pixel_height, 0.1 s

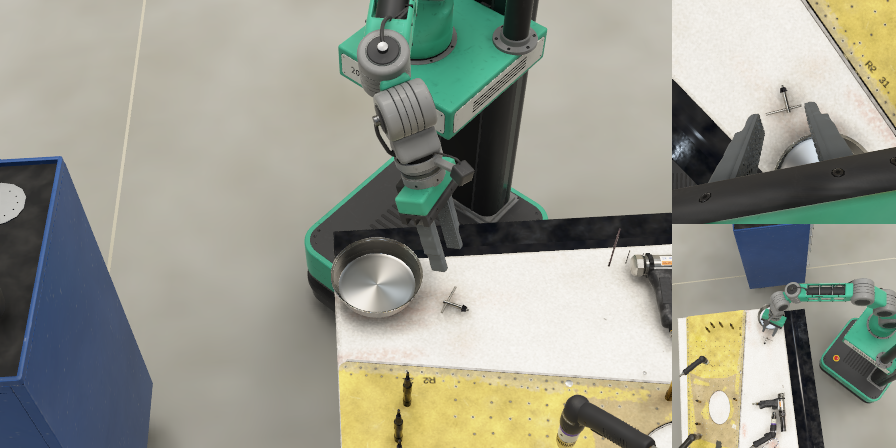R 115 1219 895, 24 93 -27, -48 -12 -87, 44. Camera 1336, -4 79 62, 100 5 0

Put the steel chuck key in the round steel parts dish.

R454272079500500500500
